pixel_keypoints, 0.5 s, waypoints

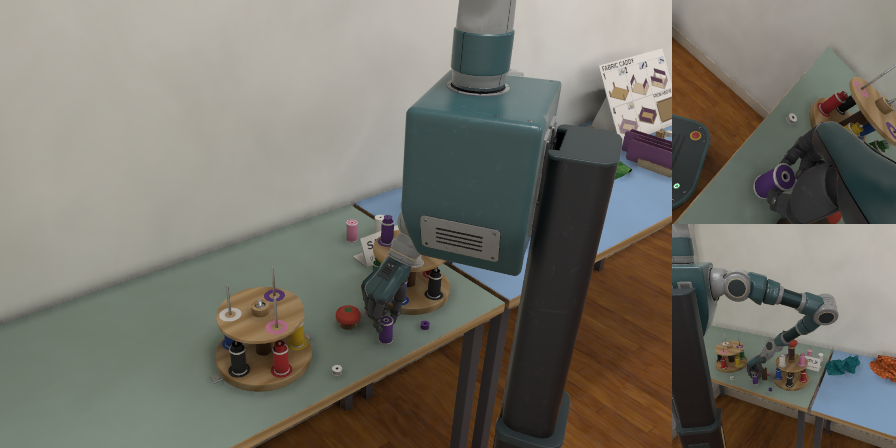R 108 210 1319, 1 87 49, -73 34 -59, 12, tips 15 29 124, 15 68 125, 7 43 72, -10 40 63, -21 40 57. Base. Camera 885, -1 -87 -50

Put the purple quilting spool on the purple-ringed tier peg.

R530534474532604473525610478t501513496i502488497m500500494r500500495l501501496 B500500500
